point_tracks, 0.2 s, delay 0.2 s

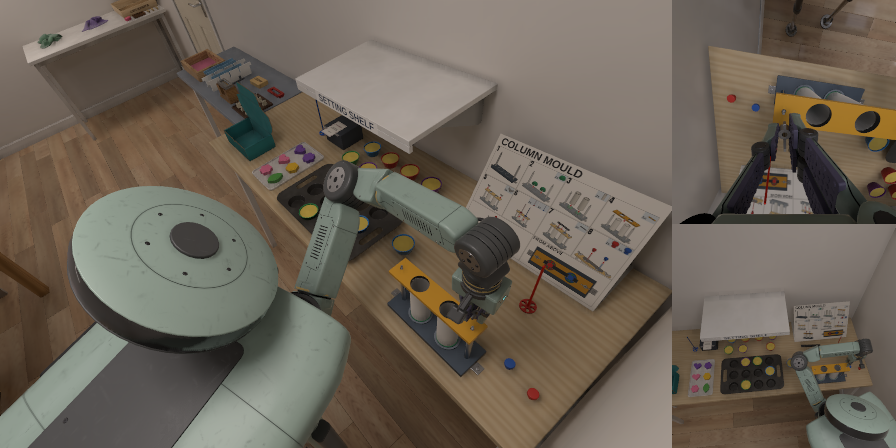R 280 177 745, 23 58 78, -70 -45 55, 12. Base. Camera 1764, -18 -66 -73
0: (479.5, 284.4, 0.651)
1: (482.8, 316.5, 0.736)
2: (468.1, 307.1, 0.754)
base: (0.000, 0.000, 0.000)

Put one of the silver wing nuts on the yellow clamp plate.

0: (477.2, 296.4, 0.682)
1: (478.0, 324.2, 0.769)
2: (469.0, 318.3, 0.781)
